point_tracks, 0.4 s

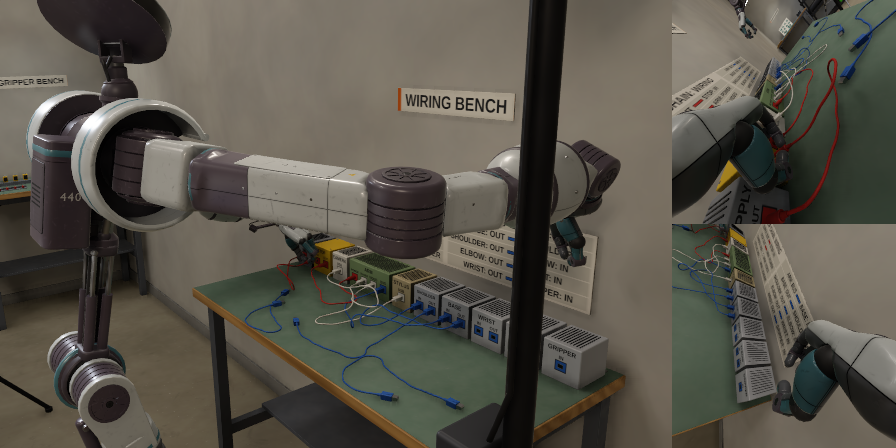R 496 80 1303, 22 94 25, 4 -27 96, 14, tips 24 34 133, 26 83 136, 9 55 93. L -88 133 2128, 40 87 28, -64 4 77, 0, tips 24 -44 133, 27 -70 135, 9 -56 78. Base. Camera 739, -2 -96 -27
0: (562.7, 206.9, 1.273)
1: (572.4, 263.5, 1.287)
2: (567.0, 258.2, 1.320)
3: (0.024, 0.034, 0.133)
4: (0.026, 0.083, 0.136)
5: (0.009, 0.055, 0.093)
10: (294.9, 231.5, 2.094)
11: (307.8, 261.6, 2.136)
12: (311.3, 261.6, 2.121)
13: (0.024, -0.044, 0.133)
14: (0.027, -0.070, 0.135)
15: (0.009, -0.056, 0.078)
base: (0.000, 0.000, 0.000)

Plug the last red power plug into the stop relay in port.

0: (562.7, 206.7, 1.273)
1: (572.3, 263.2, 1.287)
2: (567.0, 258.0, 1.320)
3: (0.024, 0.033, 0.133)
4: (0.025, 0.082, 0.135)
10: (296.2, 232.7, 2.097)
11: (308.9, 262.7, 2.139)
12: (312.5, 262.8, 2.124)
13: (0.025, -0.051, 0.130)
14: (0.028, -0.063, 0.131)
